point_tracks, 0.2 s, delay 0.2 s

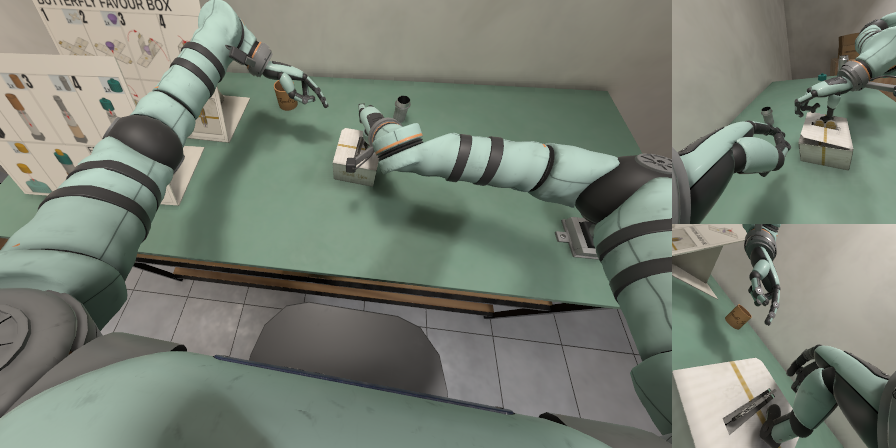R 66 -215 551, -5 -1 100, -18 -98 -2, 28, tips 13 11 90, 13 67 91, 5 36 62. L -76 -265 545, 27 82 51, -90 40 -15, 0, tips 28 -65 79, 24 -92 102, 4 -34 53. Base. Camera 496, -3 -42 -91
0: (373.4, 108.3, 0.431)
1: (364.4, 142.8, 0.552)
2: (360.8, 122.9, 0.551)
3: (0.013, 0.011, 0.090)
4: (0.013, 0.067, 0.091)
5: (0.005, 0.036, 0.062)
10: (282.9, 49.8, 0.484)
11: (298.8, 112.1, 0.543)
12: (306.6, 109.3, 0.546)
13: (0.028, -0.065, 0.079)
14: (0.024, -0.092, 0.102)
15: (0.004, -0.034, 0.053)
base: (0.000, 0.000, 0.000)

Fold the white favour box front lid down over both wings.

0: (372.8, 112.0, 0.440)
1: (364.0, 145.2, 0.560)
2: (360.5, 125.6, 0.559)
4: (0.014, 0.067, 0.091)
10: (279.8, 46.7, 0.481)
11: (295.9, 109.7, 0.541)
12: (303.8, 106.9, 0.544)
13: (0.028, -0.066, 0.080)
14: (0.024, -0.092, 0.103)
15: (0.004, -0.034, 0.054)
